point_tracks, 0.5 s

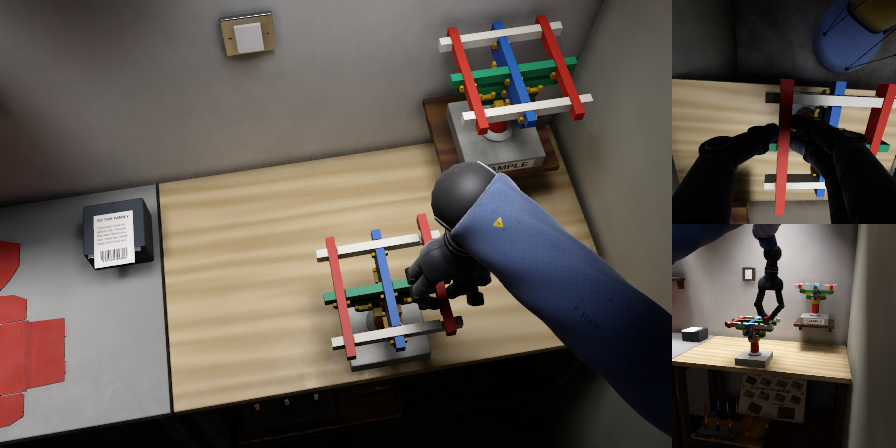R 172 109 1186, -4 48 88, -99 12 -11, 10, tips 0 -17 176, 15 16 178, -15 16 178. Base. Camera 1343, -1 -47 -88
0: (455.8, 258.1, 1.081)
1: (450.9, 289.3, 1.188)
2: (432.8, 291.8, 1.184)
3: (0.000, -0.017, 0.176)
4: (0.015, 0.016, 0.178)
5: (-0.015, 0.016, 0.178)
base: (0.000, 0.000, 0.000)

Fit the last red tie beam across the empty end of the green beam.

0: (456.4, 263.6, 1.085)
1: (448.0, 292.5, 1.193)
2: (436.0, 294.1, 1.190)
3: (0.000, -0.005, 0.171)
4: (0.015, 0.007, 0.175)
5: (-0.015, 0.007, 0.175)
